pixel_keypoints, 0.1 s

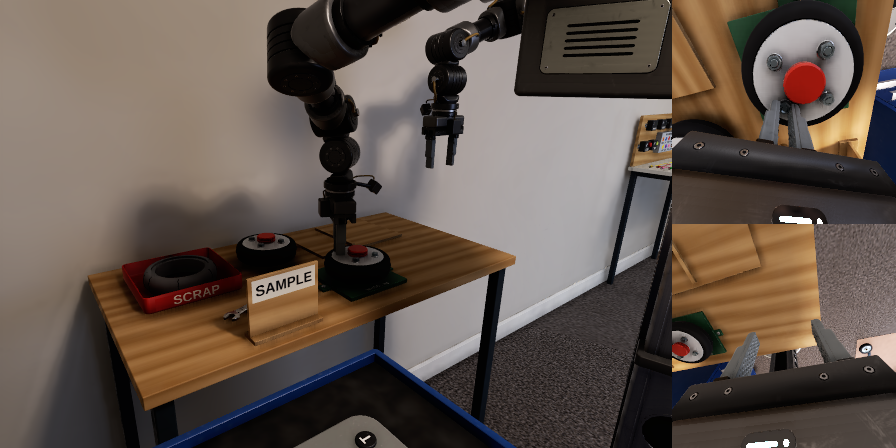R 278 -165 1145, -1 95 30, 80 -17 57, 70. L 8 53 958, -1 95 31, 20 30 -93, 13. Base. Camera 1255, 1 -95 -30

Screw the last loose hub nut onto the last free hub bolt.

R606337501 L503456503501537506504531499 B500500500
